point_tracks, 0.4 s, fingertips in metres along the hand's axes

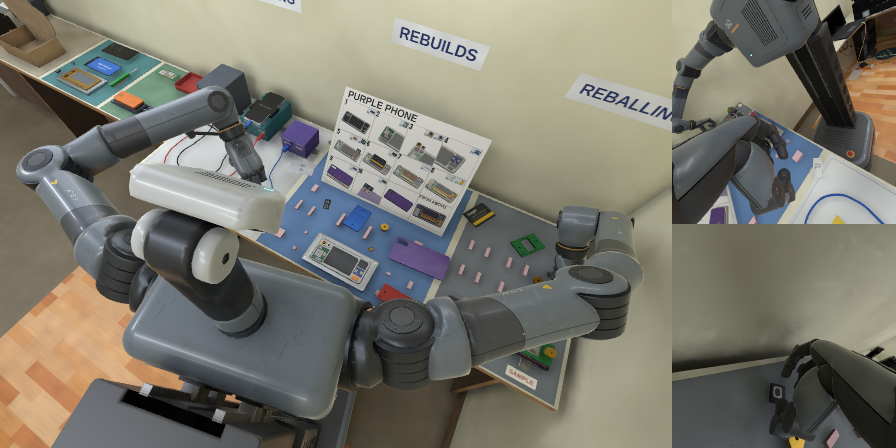R 595 181 868, -1 53 85, 18 84 -52, 16, tips 17 24 108, 26 70 109, 6 44 75, -13 40 67. L -234 -103 881, -1 53 84, -60 -68 42, 4, tips 17 -32 108, 25 -60 109, 6 -44 75, -13 -40 66. Base. Camera 843, 1 -52 -85
0: (587.2, 272.7, 0.766)
1: (553.5, 284.0, 0.878)
2: (560.8, 296.9, 0.859)
3 thumb: (0.017, 0.024, 0.108)
4 index: (0.026, 0.070, 0.109)
5 middle: (0.006, 0.044, 0.075)
6 ring: (-0.013, 0.040, 0.067)
10: (238.3, 153.3, 0.779)
11: (246.9, 182.2, 0.886)
12: (251.2, 187.8, 0.876)
13 thumb: (0.017, -0.032, 0.108)
14 index: (0.025, -0.060, 0.109)
15 middle: (0.006, -0.044, 0.075)
16 ring: (-0.013, -0.040, 0.066)
base: (0.000, 0.000, 0.000)

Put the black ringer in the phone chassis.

0: (582.9, 275.0, 0.778)
1: (550.2, 285.9, 0.890)
2: (557.3, 298.6, 0.871)
3 thumb: (0.017, 0.023, 0.108)
10: (238.4, 153.4, 0.779)
11: (247.0, 182.3, 0.886)
12: (251.2, 187.8, 0.876)
14 index: (0.026, -0.060, 0.109)
16 ring: (-0.013, -0.040, 0.065)
